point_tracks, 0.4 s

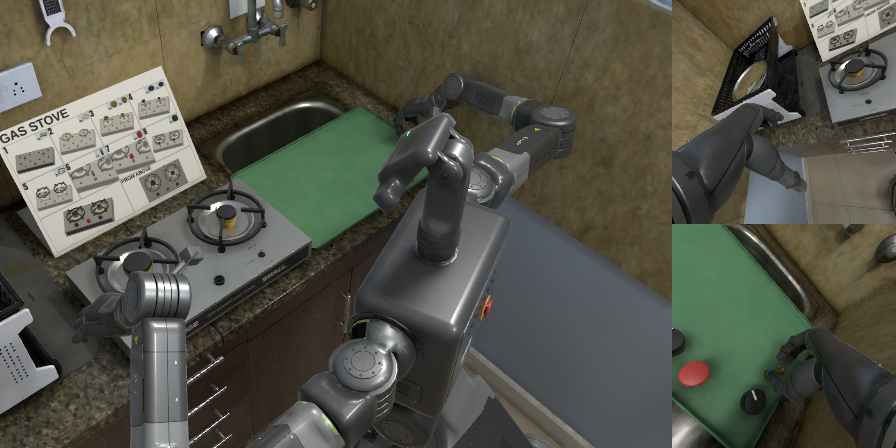R 200 -239 1849, -6 69 72, -85 -42 32, 28, tips 15 25 125, 24 69 126, 6 68 125, -10 40 66, -22 39 59. L -333 184 1077, -6 69 72, 89 36 -27, 96, tips 15 12 123, 21 -106 124, 4 -106 125, -13 -107 122, -28 -104 102. Base. Camera 2039, 6 -69 -72
0: (415.3, 99.0, 1.762)
1: (416.7, 138.5, 1.841)
2: (400.9, 131.9, 1.857)
3: (0.015, 0.025, 0.125)
4: (0.024, 0.069, 0.126)
5: (0.006, 0.068, 0.125)
6: (-0.010, 0.040, 0.066)
7: (-0.022, 0.039, 0.059)
10: (110.8, 293.1, 0.990)
11: (154.5, 354.6, 1.062)
12: (95.2, 324.7, 1.093)
13: (0.015, 0.012, 0.123)
14: (0.021, -0.106, 0.124)
15: (0.004, -0.106, 0.125)
16: (-0.013, -0.107, 0.122)
17: (-0.028, -0.104, 0.102)
base: (0.000, 0.000, 0.000)

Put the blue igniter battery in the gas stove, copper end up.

0: (415.4, 98.9, 1.762)
1: (414.7, 137.5, 1.843)
2: (402.9, 132.5, 1.855)
3: (0.015, 0.031, 0.125)
4: (0.024, 0.062, 0.126)
5: (0.006, 0.063, 0.125)
7: (-0.021, 0.039, 0.059)
10: (110.9, 293.2, 0.990)
11: (154.6, 354.7, 1.062)
12: (95.3, 324.8, 1.093)
